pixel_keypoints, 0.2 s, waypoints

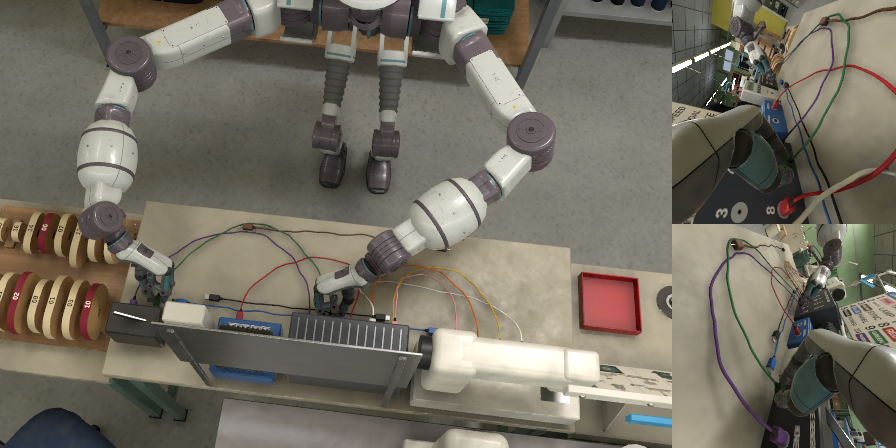R -463 187 1788, -5 86 51, 99 13 -12, 2, tips 20 42 153, 24 73 155, 9 56 78. L -16 235 1765, -12 86 50, 99 9 9, 2, tips 20 -42 153, 24 -73 155, 9 -56 78. Base. Camera 1757, 1 -42 -91

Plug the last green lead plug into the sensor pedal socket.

R316549499319606499324608499t501509497i501492497m500500500 L498579499496637499491636499t501491498i501509498m500500500 B500500500
